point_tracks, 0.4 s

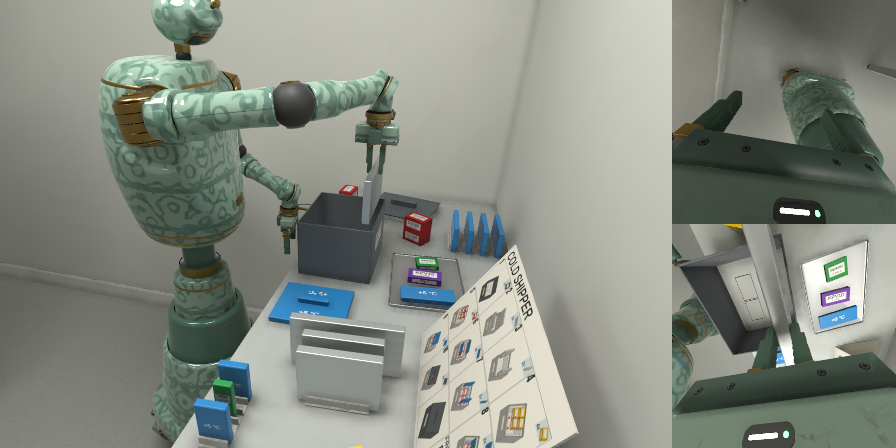R 106 -150 1096, -3 90 43, 97 13 -20, 20. L -174 72 1531, -3 90 44, -8 43 -90, 110. Base. Camera 1498, 2 -90 -44
0: (377.3, 123.1, 1.044)
1: (366.8, 167.0, 1.100)
2: (381.3, 168.4, 1.092)
10: (288.4, 213.3, 1.478)
11: (286.0, 250.6, 1.472)
12: (292.1, 234.3, 1.589)
base: (0.000, 0.000, 0.000)

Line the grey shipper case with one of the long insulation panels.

0: (376.4, 126.8, 1.048)
1: (367.3, 170.4, 1.105)
2: (380.6, 171.6, 1.097)
